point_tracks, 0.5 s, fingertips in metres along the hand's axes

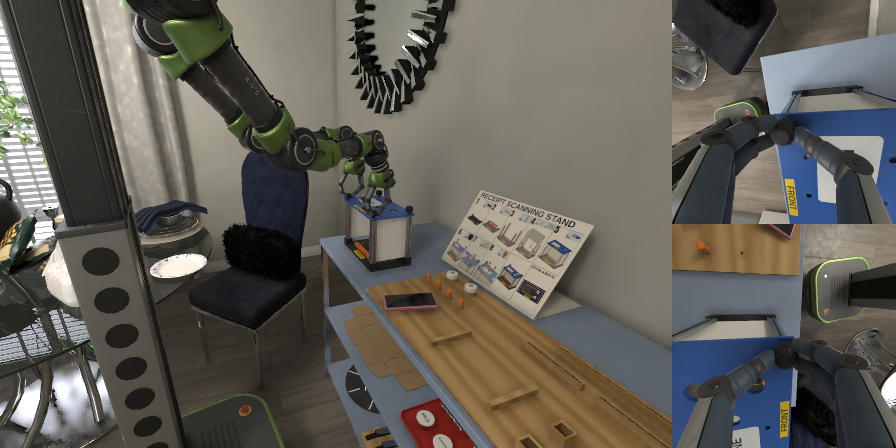R 134 -44 1140, -16 95 26, -89 -3 -45, 16, tips 0 -16 145, 12 17 147, -12 17 146. L 53 -124 1361, -18 93 32, 98 13 17, 16, tips 0 17 144, 12 -16 146, -12 -16 146. Base. Camera 582, -2 -94 -34
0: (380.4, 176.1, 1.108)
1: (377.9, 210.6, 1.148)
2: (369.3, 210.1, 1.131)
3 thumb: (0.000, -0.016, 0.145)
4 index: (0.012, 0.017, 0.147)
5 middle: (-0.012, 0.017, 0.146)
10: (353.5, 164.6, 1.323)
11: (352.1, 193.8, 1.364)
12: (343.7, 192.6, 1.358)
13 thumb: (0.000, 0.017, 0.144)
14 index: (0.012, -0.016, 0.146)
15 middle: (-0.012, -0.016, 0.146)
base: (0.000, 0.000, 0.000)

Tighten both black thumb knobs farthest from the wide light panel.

0: (380.3, 177.4, 1.081)
1: (376.0, 211.3, 1.130)
2: (371.0, 209.1, 1.141)
3 thumb: (0.000, 0.009, 0.132)
4 index: (0.012, -0.004, 0.138)
5 middle: (-0.012, -0.002, 0.138)
10: (350.6, 165.4, 1.299)
11: (348.9, 194.0, 1.350)
12: (346.1, 192.0, 1.365)
13 thumb: (0.000, -0.006, 0.133)
14 index: (0.012, 0.003, 0.138)
15 middle: (-0.012, 0.003, 0.138)
